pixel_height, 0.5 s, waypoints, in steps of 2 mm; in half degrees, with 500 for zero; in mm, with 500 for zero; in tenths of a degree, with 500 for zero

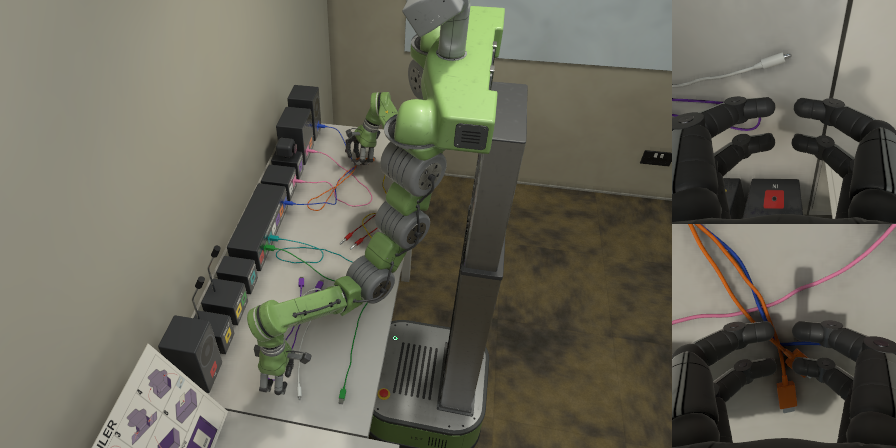R 15 1367 1748, -38 92 -5, -43 -13 89, 14, tips 19 -15 131, 18 15 130, -18 15 130, -18 -15 130. L -197 1324 803, 0 100 0, -23 0 -97, 14, tips 19 15 130, 18 -15 130, -18 -16 130, -18 15 130. Base. Camera 2249, -3 70 72, 100 4 0

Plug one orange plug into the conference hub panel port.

R357159438500496500499t500500501i500500500m500500500r500500500 L279379462500500500499t500500500i500499500m500500500r500501500 B500500500
